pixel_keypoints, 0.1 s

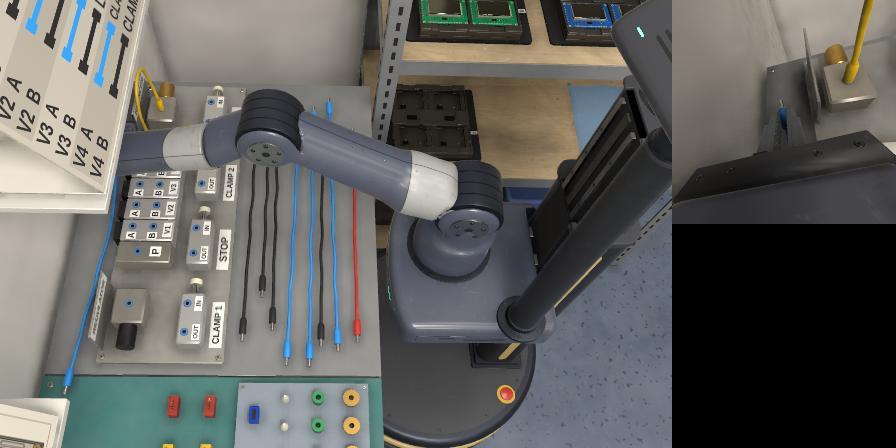R -451 -203 1258, -16 -40 90, 99 -9 14, 11. Base. Camera 1073, 4 -48 -88

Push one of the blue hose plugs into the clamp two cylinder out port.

R268369481270356485281355485 B500500500
